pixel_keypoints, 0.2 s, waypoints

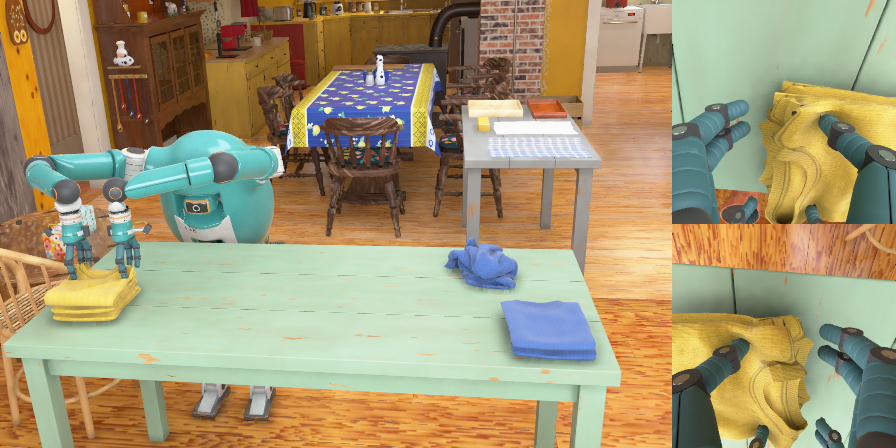R -743 132 2033, 4 95 32, 3 -32 95, 68, tips 0 -43 146, 12 42 147, -12 42 147. L -599 127 2031, 6 94 32, -3 33 -95, 67, tips 0 43 145, 12 -41 147, -12 -41 147. Base. Camera 1661, -4 -93 -35

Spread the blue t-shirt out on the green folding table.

R237500498236568495250551500t500500500i500500500m500500500 L286499497288567495298548499t500500500i500500500m500500500
